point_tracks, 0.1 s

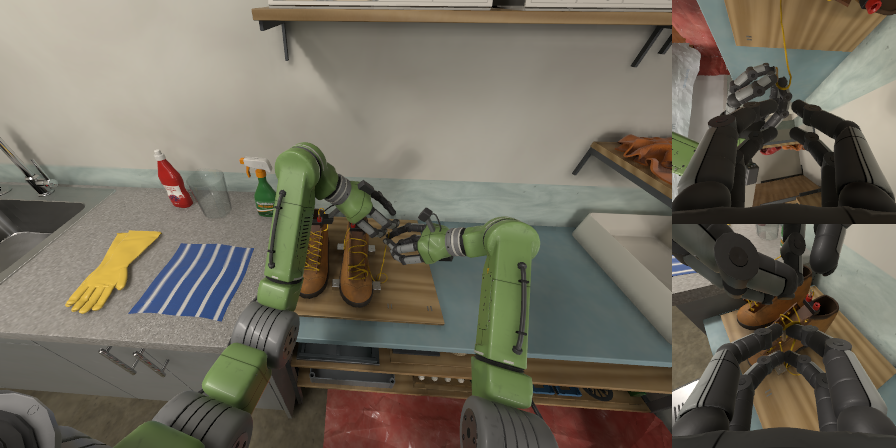R 145 51 648, -66 9 74, 53 -65 55, 1, tips 19 -8 146, 18 9 147, -18 6 147, -18 -6 147. L 121 -8 606, 74 37 57, -10 -76 64, 15, tips 19 15 146, 18 -15 146, -18 -15 147, -18 15 147. Base. Camera 719, 1 -74 -67
0: (437.0, 241.6, 0.559)
1: (390.1, 246.0, 0.643)
2: (393.5, 240.3, 0.654)
3: (0.019, -0.008, 0.146)
4: (0.018, 0.009, 0.147)
5: (-0.018, 0.006, 0.147)
6: (-0.018, -0.006, 0.147)
10: (350.7, 197.9, 0.538)
11: (384.2, 214.2, 0.617)
12: (387.6, 225.1, 0.595)
13: (0.019, 0.015, 0.146)
14: (0.018, -0.015, 0.146)
15: (-0.018, -0.015, 0.147)
16: (-0.018, 0.015, 0.147)
base: (0.000, 0.000, 0.000)

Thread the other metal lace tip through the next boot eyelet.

0: (437.0, 240.1, 0.559)
1: (390.6, 245.4, 0.644)
2: (393.2, 239.1, 0.653)
3: (0.019, -0.002, 0.144)
4: (0.018, 0.000, 0.143)
5: (-0.018, -0.004, 0.143)
6: (-0.018, 0.004, 0.143)
10: (337.5, 195.8, 0.539)
11: (372.9, 211.7, 0.618)
12: (375.8, 222.7, 0.596)
13: (0.018, 0.016, 0.147)
15: (-0.018, -0.014, 0.147)
16: (-0.018, 0.014, 0.146)
